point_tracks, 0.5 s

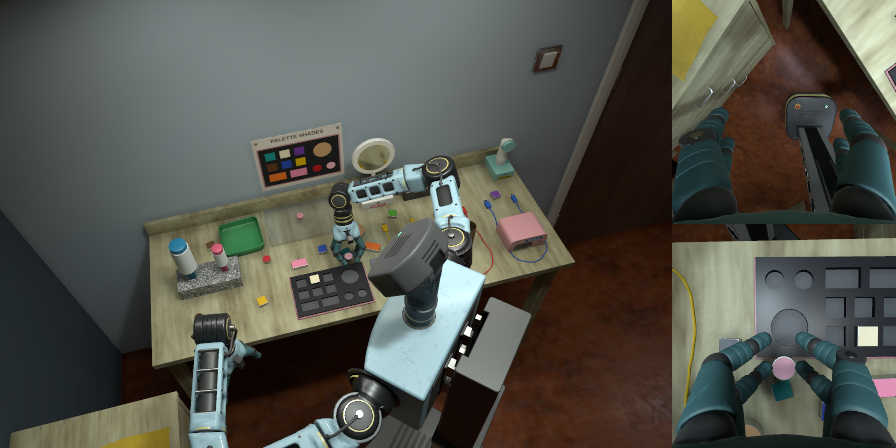R 43 108 1685, 13 87 48, -97 21 -10, 24, tips 19 -20 131, 19 20 131, -19 21 132, -19 -21 132. L -243 359 1263, 6 63 77, 52 -68 52, 112, tips 19 66 131, 19 -66 131, -19 -66 131, -19 66 131. Base. Camera 1440, -5 -63 -78
0: (343.8, 224.2, 1.627)
1: (355.2, 255.1, 1.687)
2: (341.9, 258.1, 1.682)
3: (0.019, -0.020, 0.131)
4: (0.019, 0.020, 0.131)
5: (-0.019, 0.021, 0.132)
6: (-0.019, -0.021, 0.132)
10: (222.8, 350.3, 1.170)
11: (250.4, 350.3, 1.297)
12: (216.6, 395.8, 1.229)
13: (0.019, 0.066, 0.131)
14: (0.019, -0.066, 0.131)
15: (-0.019, -0.066, 0.131)
16: (-0.019, 0.066, 0.131)
base: (0.000, 0.000, 0.000)

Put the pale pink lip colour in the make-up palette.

0: (357.8, 254.8, 1.563)
1: (369.1, 286.1, 1.622)
2: (355.5, 289.3, 1.617)
4: (0.019, 0.020, 0.132)
5: (-0.019, 0.018, 0.131)
6: (-0.019, -0.018, 0.131)
10: (222.8, 350.3, 1.171)
11: (250.3, 350.3, 1.298)
12: (216.5, 395.8, 1.229)
